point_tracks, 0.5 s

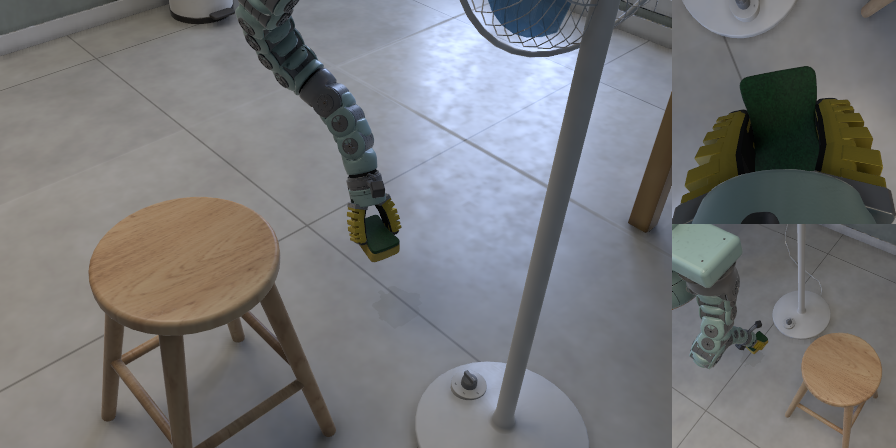R 80 18 1441, 22 95 23, -90 29 -34, 50. Camera 1204, -1 -76 -65
0: (362.2, 174.2, 1.414)
1: (390.3, 227.1, 1.453)
2: (359.3, 237.4, 1.429)

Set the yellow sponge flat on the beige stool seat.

0: (362.6, 153.1, 1.381)
1: (390.8, 208.0, 1.420)
2: (360.2, 217.9, 1.397)
